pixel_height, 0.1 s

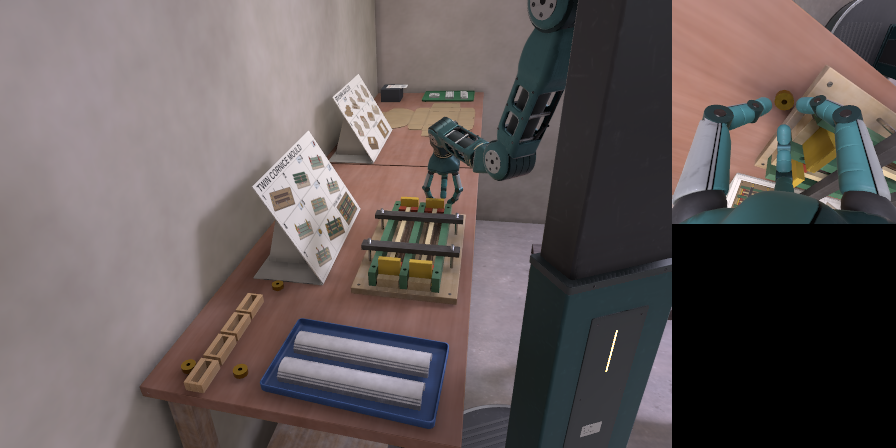R 277 645 1320, 0 100 0, -27 0 -96, 35, tips 0 -25 153, 22 13 152, -22 13 152. Base. Camera 701, -4 47 88, 100 8 0

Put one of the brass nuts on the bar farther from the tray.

R441198055500500500501t500500500i501500500m500500500
